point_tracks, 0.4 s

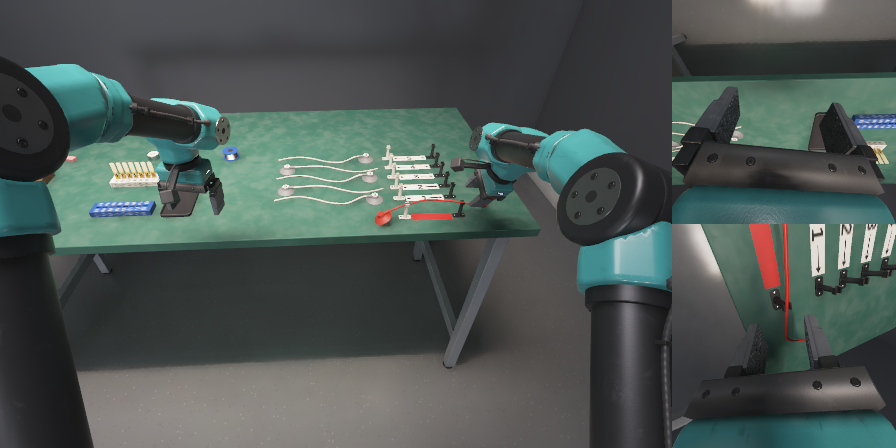R 355 -78 936, -20 41 89, -5 -91 41, 45. L -306 -45 806, 0 75 66, -99 -10 11, 94. Camera 659, 0 -75 -66
0: (503.5, 166.8, 0.829)
1: (477.7, 203.9, 0.923)
2: (472.4, 181.4, 0.949)
10: (179.4, 154.6, 0.727)
11: (170.4, 200.1, 0.813)
12: (219.7, 204.9, 0.800)

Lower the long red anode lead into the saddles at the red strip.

0: (481.0, 157.3, 0.785)
1: (456.7, 198.9, 0.877)
2: (451.1, 173.2, 0.906)
10: (179.5, 154.6, 0.727)
11: (170.5, 200.0, 0.813)
12: (219.8, 204.9, 0.800)
